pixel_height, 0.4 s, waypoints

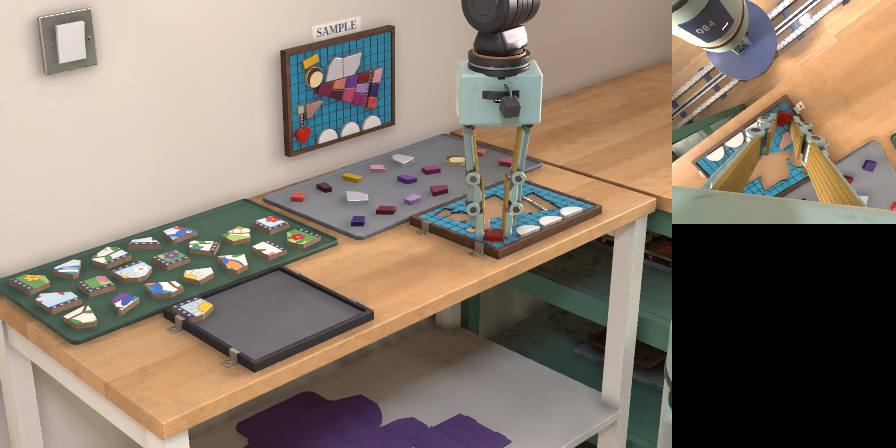R 227 678 1587, 0 100 0, -100 0 3, 29. Camera 723, -1 39 92, 100 2 0

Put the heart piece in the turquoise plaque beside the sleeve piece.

R492220041500500500497
